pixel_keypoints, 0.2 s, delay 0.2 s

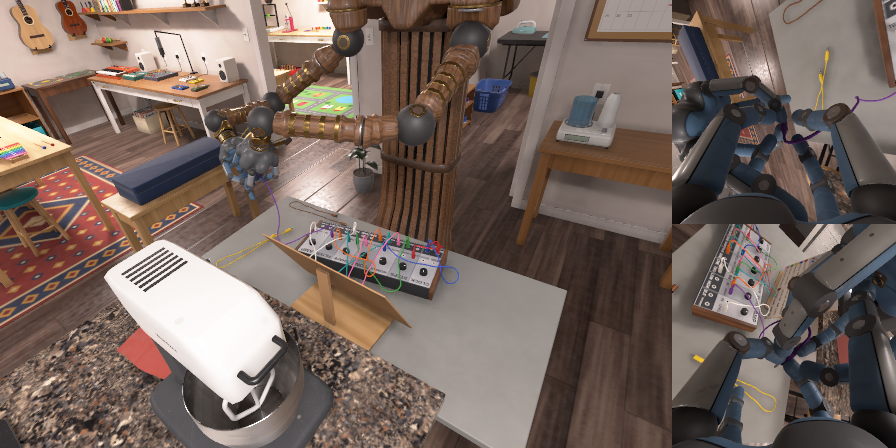R -287 -151 1225, 55 81 -21, -79 42 -45, 3, tips 0 -10 162, 122 0 175, -1 13 163, -116 0 177. L -281 -166 1201, -28 41 87, 95 28 17, 39, tips 0 29 179, 29 0 179, 0 -29 179, -29 0 179. Base. Camera 879, -9 -80 -59

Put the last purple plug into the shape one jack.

R402396500420434498417435502t500523478i506500495m500465461r500500500 L421397501425431500412424501t500494500i494500500m500507500r507500500 B500500500
